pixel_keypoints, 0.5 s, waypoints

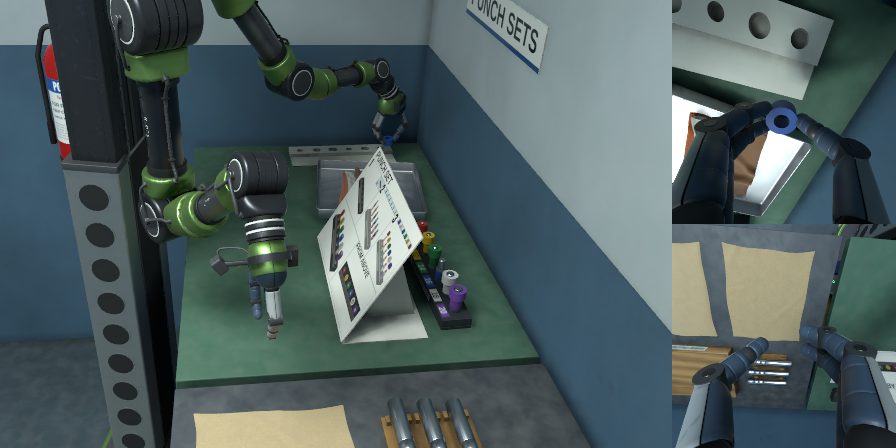R -108 153 1082, -5 85 52, -29 -51 81, 34, tips 0 -26 146, 12 25 147, -12 25 147. L 168 -274 2155, -5 85 53, 94 -13 30, 25, tips 0 20 145, 12 -21 146, -12 -21 147. Base. Camera 1798, 4 -85 -52

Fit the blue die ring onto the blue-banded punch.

R431548500435659498428625502t500500500i500500500m500500500 L566321441567378438557376447t500489497i500508498m500511497 B500500500
